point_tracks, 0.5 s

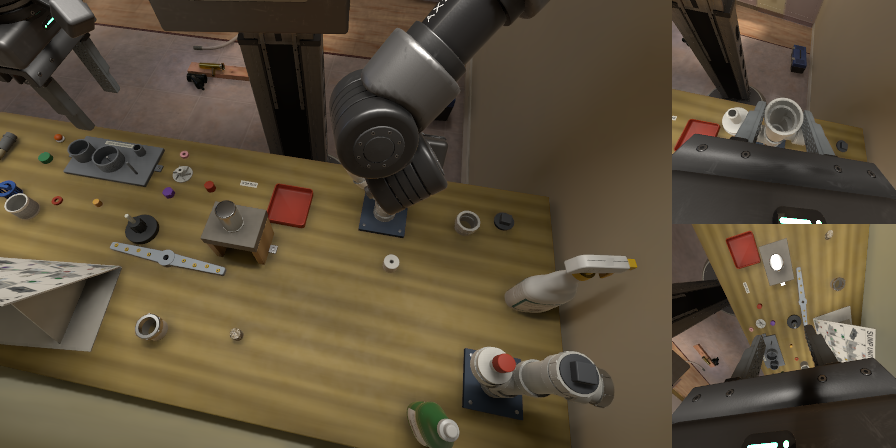R -306 -156 441, 1 45 89, -21 87 -44, 55. L 108 -142 572, 16 -42 90, 98 16 -10, 50. Base. Camera 723, -1 -45 -89
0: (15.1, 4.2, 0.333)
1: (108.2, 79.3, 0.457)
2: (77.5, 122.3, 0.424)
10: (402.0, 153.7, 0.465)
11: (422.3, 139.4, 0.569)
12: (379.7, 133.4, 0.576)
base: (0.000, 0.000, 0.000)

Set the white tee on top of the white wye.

0: (14.6, 2.5, 0.333)
1: (108.0, 78.2, 0.457)
2: (77.2, 121.1, 0.424)
10: (401.9, 153.1, 0.466)
11: (418.6, 138.4, 0.570)
12: (383.7, 133.4, 0.576)
